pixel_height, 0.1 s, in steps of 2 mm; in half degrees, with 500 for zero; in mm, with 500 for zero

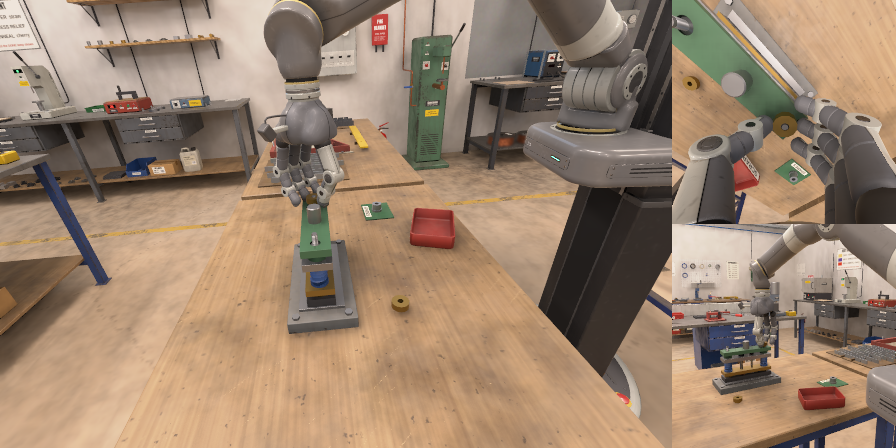R -61 239 569, 0 100 0, -74 0 67, 28, tips 0 -26 176, 30 21 178, 0 26 179, -30 21 178. Camera 1261, -3 48 88, 100 7 0

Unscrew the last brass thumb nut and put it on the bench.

R313192511500500500484t500516492i500495497m500489495r500495497
